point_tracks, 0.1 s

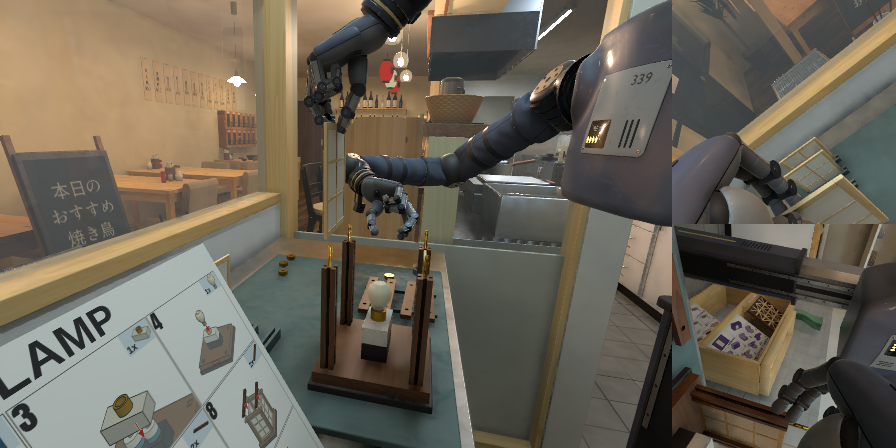R 104 13 702, -17 68 -71, 98 4 -20, 36, tips 15 21 124, 24 72 125, 6 73 125, -10 40 66, -21 39 59. L -1 -146 507, -5 96 26, 97 11 -22, 0, tips 15 -39 124, 24 -52 126, 6 -53 125, -10 -43 56, -22 -42 51. Base. Camera 380, 2 -97 -24
0: (390.8, 192.5, 0.788)
1: (373.0, 229.0, 0.708)
2: (401.4, 230.2, 0.697)
3: (0.015, 0.021, 0.124)
4: (0.024, 0.072, 0.125)
5: (0.006, 0.073, 0.125)
6: (-0.010, 0.040, 0.066)
7: (-0.021, 0.039, 0.059)
10: (339.0, 30.6, 0.476)
11: (341.2, 122.7, 0.505)
12: (327.8, 122.1, 0.509)
13: (0.015, -0.039, 0.124)
14: (0.024, -0.052, 0.126)
15: (0.006, -0.053, 0.125)
16: (-0.010, -0.043, 0.056)
17: (-0.022, -0.042, 0.051)
base: (0.000, 0.000, 0.000)

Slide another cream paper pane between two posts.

0: (390.6, 192.5, 0.787)
1: (372.8, 229.0, 0.708)
2: (401.2, 230.2, 0.696)
7: (-0.021, 0.039, 0.060)
10: (347.8, 30.2, 0.477)
11: (349.0, 122.1, 0.504)
12: (335.4, 121.4, 0.509)
13: (0.017, -0.056, 0.117)
14: (0.022, -0.043, 0.122)
15: (0.005, -0.044, 0.121)
17: (-0.021, -0.041, 0.052)
